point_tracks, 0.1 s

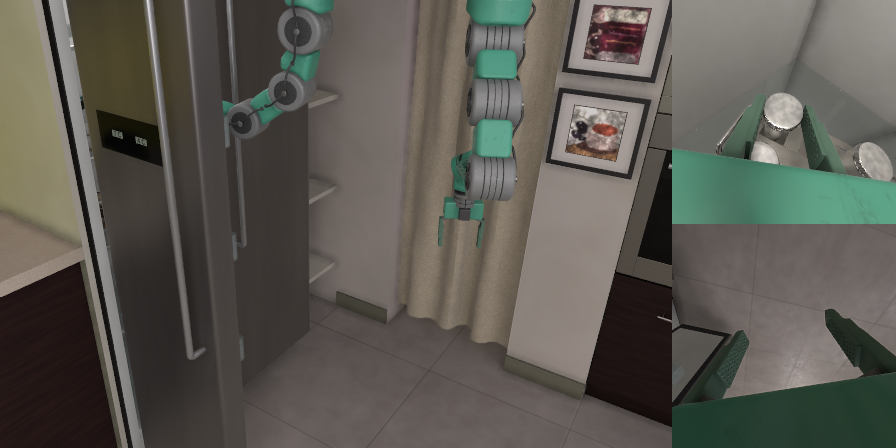R 375 56 1759, -1 90 43, 100 5 -8, 104. L -813 -342 1765, -90 37 24, 6 -44 89, 46. Base. Camera 1683, 2 -90 -44
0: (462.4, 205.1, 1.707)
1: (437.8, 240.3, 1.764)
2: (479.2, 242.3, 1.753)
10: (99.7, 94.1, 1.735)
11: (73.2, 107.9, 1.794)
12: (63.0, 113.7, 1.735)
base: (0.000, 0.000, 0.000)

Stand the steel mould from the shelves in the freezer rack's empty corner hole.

0: (462.4, 205.1, 1.707)
1: (437.8, 240.4, 1.763)
2: (479.2, 242.4, 1.753)
10: (99.8, 97.3, 1.740)
11: (72.9, 111.5, 1.795)
12: (64.1, 116.7, 1.744)
